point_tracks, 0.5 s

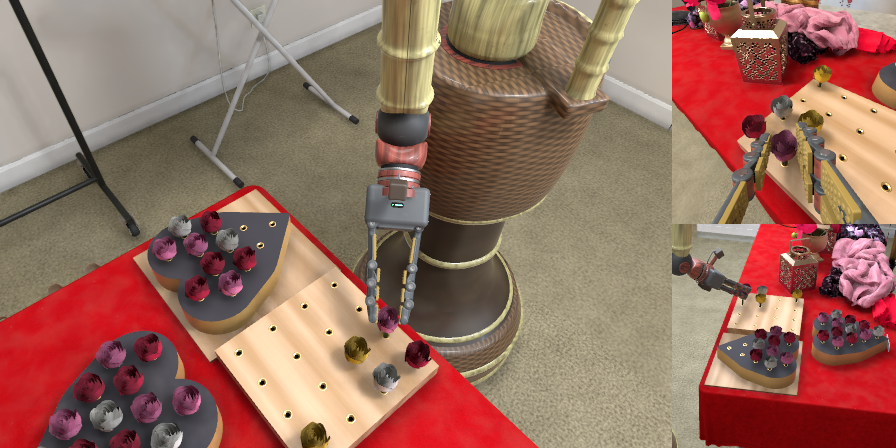R 77 124 755, -8 99 -8, -99 -8 7, 31. Camera 747, 0 -65 -76
0: (394.0, 226.2, 0.764)
1: (405.1, 309.2, 0.753)
2: (370.6, 306.0, 0.756)

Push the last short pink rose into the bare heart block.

0: (366.0, 191.6, 0.763)
1: (369.3, 274.5, 0.751)
2: (337.5, 269.3, 0.757)
